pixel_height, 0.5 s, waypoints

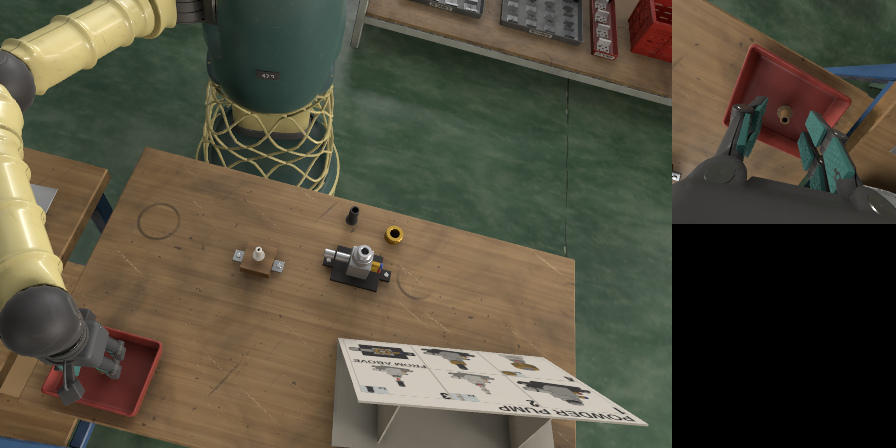R -277 879 174, 1 100 0, -100 1 4, 52. Base. Camera 964, 12 88 45, 99 -14 0

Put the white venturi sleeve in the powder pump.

R137321120500497501500 B500500500
